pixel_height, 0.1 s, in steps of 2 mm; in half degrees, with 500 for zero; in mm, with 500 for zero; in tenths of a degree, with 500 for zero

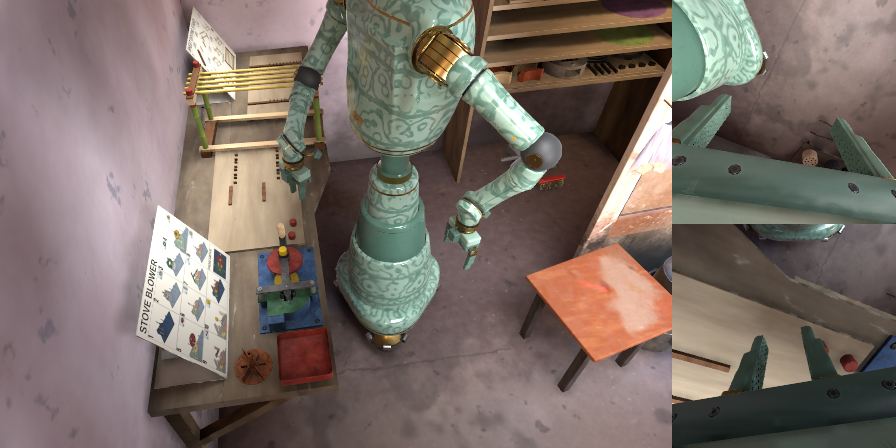R -178 1131 1202, -1 100 -1, 65 0 -76, 38. L 334 1224 1001, -7 100 1, 37 4 -93, 110. Base. Camera 2020, -3 73 68, 100 4 0

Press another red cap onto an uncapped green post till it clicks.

R297192444500500500500 L456251398500500500500 B511543443
